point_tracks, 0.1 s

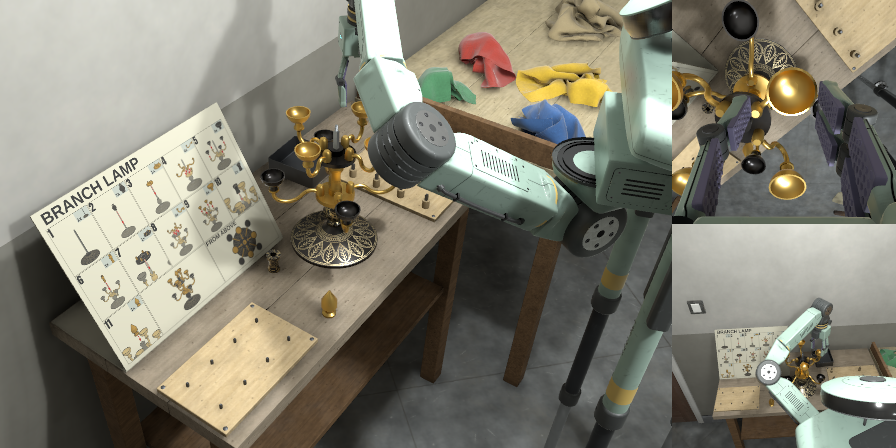R 46 -236 1365, -3 76 65, 98 -10 16, 55. Base. Camera 981, 2 -77 -64
0: (363.6, 34.1, 1.286)
1: (340.1, 95.9, 1.359)
2: (380.1, 92.9, 1.371)
base: (0.000, 0.000, 0.000)

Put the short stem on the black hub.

0: (354.2, 38.1, 1.242)
1: (329.0, 98.9, 1.320)
2: (369.8, 94.7, 1.335)
